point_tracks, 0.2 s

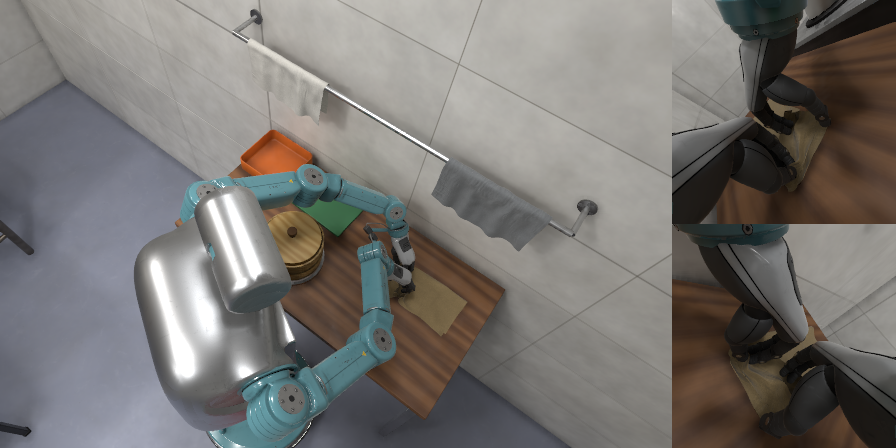R 180 192 1466, -14 48 87, 97 23 3, 59, tips 15 11 124, 21 85 125, 4 85 125. L 204 136 1503, -6 50 86, -55 -74 39, 0, tips 16 -42 123, 21 -56 124, 4 -55 124. Base. Camera 1372, 6 -50 -87
0: (401.7, 268.5, 1.362)
1: (379.7, 280.7, 1.465)
2: (403.7, 286.3, 1.467)
3: (0.015, 0.011, 0.124)
4: (0.021, 0.085, 0.125)
5: (0.004, 0.085, 0.125)
10: (404.6, 248.1, 1.399)
11: (395.9, 262.5, 1.507)
12: (399.6, 267.3, 1.499)
13: (0.016, -0.042, 0.123)
14: (0.021, -0.056, 0.124)
15: (0.004, -0.055, 0.124)
base: (0.000, 0.000, 0.000)

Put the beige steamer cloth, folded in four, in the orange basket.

0: (400.4, 269.3, 1.367)
1: (380.2, 281.9, 1.471)
2: (402.9, 287.3, 1.470)
3: (0.015, 0.015, 0.124)
4: (0.021, 0.082, 0.125)
5: (0.004, 0.083, 0.125)
10: (404.5, 248.4, 1.401)
11: (395.7, 262.8, 1.509)
12: (399.4, 267.5, 1.501)
13: (0.018, -0.056, 0.117)
14: (0.020, -0.046, 0.120)
15: (0.004, -0.052, 0.123)
